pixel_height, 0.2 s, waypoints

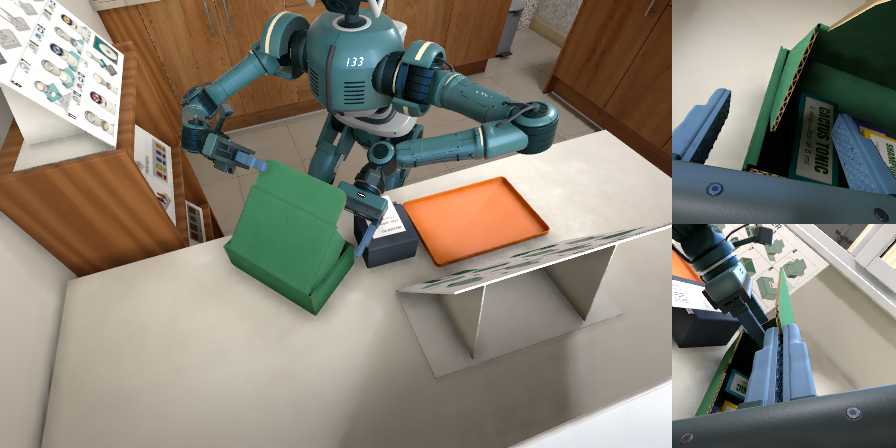R -179 514 577, 84 -1 -54, -35 -77 -53, 2. L -19 611 441, -47 41 -78, -87 -8 48, 80. Base. Camera 717, -3 78 63, 100 4 0

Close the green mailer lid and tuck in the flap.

R262166202501500500498 L344238112501514494500
